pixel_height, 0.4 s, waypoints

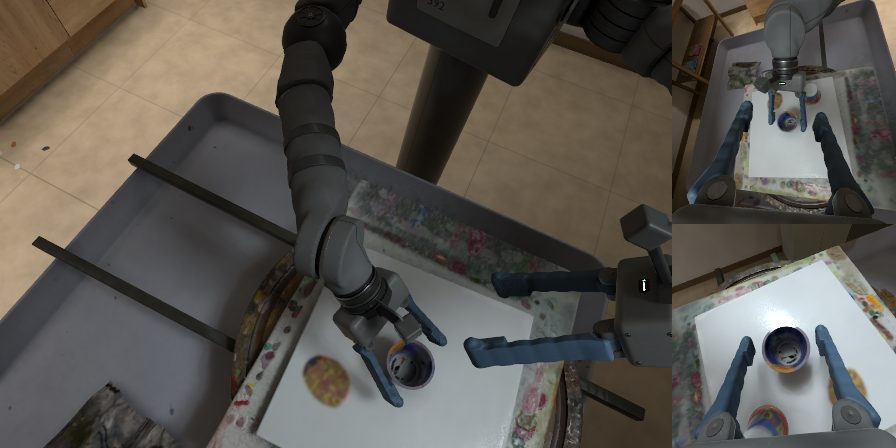R 136 641 86, 52 73 -45, -65 0 -76, 96. L 188 444 111, -70 71 12, 52 38 77, 96. Camera 887, 3 90 44, 100 -3 0

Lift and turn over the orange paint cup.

R387332321492500488500 L480309434500502491500
